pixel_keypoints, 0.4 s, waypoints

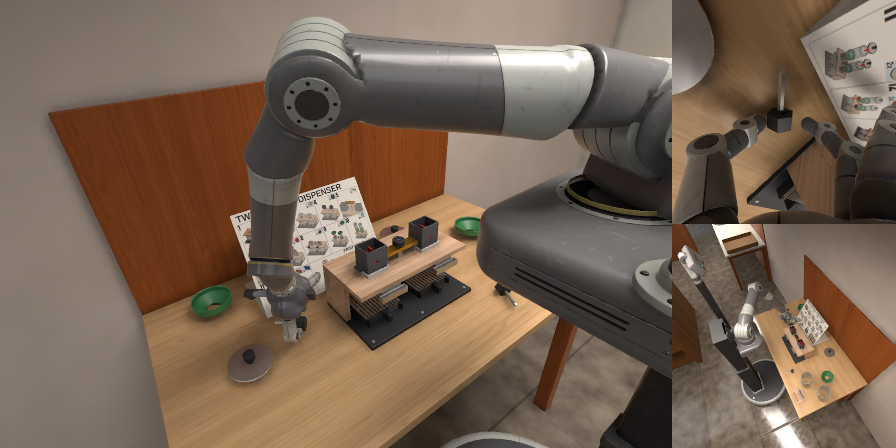R -94 246 900, 13 63 77, 10 -78 62, 47, tips 0 -36 176, 30 123 158, 0 34 178, -30 122 159. Base. Camera 678, -8 -87 -48

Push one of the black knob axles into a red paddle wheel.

R454610504461663501466622506t500499500i500501499m500500500r500503497 B500500500
